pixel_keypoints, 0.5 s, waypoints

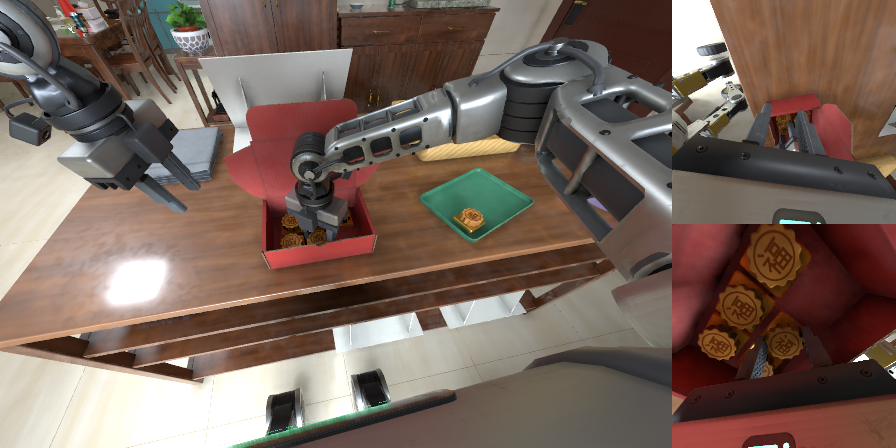R -38 30 509, 0 64 77, 90 34 -28, 48. L -241 -47 355, 15 54 83, 16 -84 51, 34. Base. Head -12 50. Camera 439, 0 -64 -77

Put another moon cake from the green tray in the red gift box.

R479462502467509505499528497 L272353500 B500500500 E501500
